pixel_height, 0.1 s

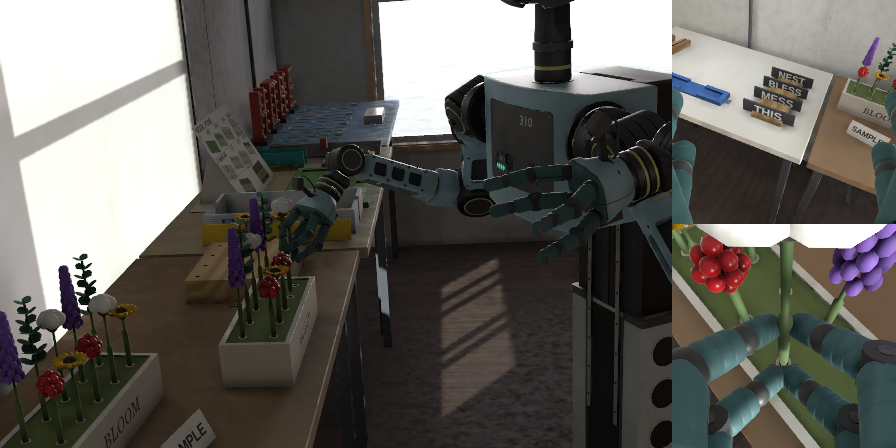R -132 578 1719, -54 67 -51, -69 -1 73, 3, tips 18 -9 130, 19 10 131, -19 5 131, -19 -6 131. L 190 316 1000, -95 23 -20, -24 -13 96, 112, tips 19 66 131, 19 -66 131, -19 -66 131, -19 66 131. Base. Camera 752, -2 29 96, 100 8 0

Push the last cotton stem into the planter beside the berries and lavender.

R291253167500500500497t500514493i500476486m500474484r500526484 L519217437 B500500500
